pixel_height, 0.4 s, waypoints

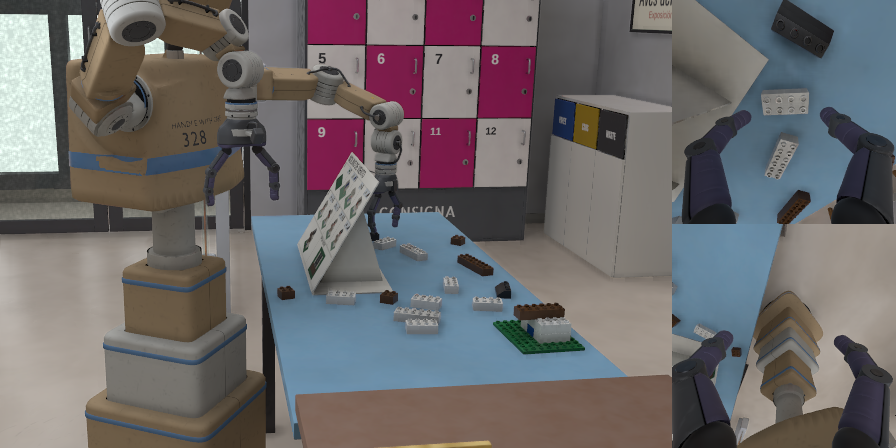R -171 333 1525, 0 100 0, -90 0 -43, 110, tips 0 -63 146, 0 63 146. L 142 566 2231, 0 100 0, 68 0 74, 74, tips 0 47 146, 0 -44 147. Base. Camera 629, 0 24 97, 100 -1 0

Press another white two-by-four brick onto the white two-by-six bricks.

R242195296500500500499t500500500i500500500 L384238023499499501503t500500500i500497500 B500500500
